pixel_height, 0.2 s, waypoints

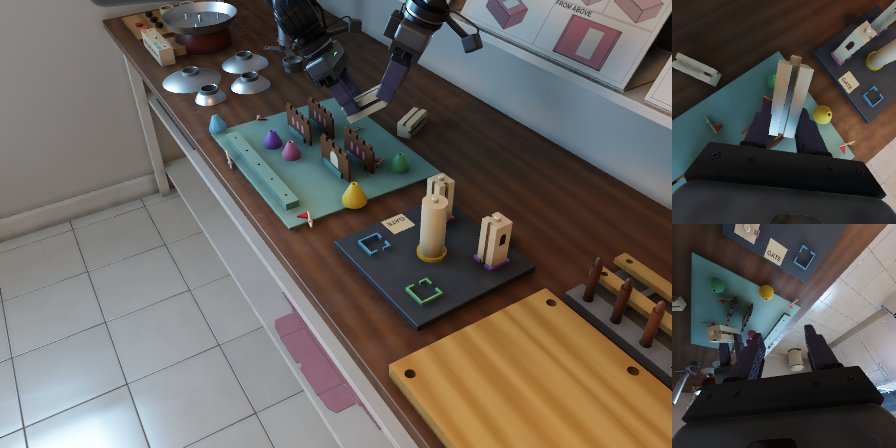R 74 449 951, -37 92 10, -33 -3 -95, 56. L 15 580 1150, 52 84 -15, -28 0 -96, 35. Base. Camera 748, -2 61 79, 100 4 0

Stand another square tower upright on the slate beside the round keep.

R378071307503495503500 L339095199493500476494 B500500500
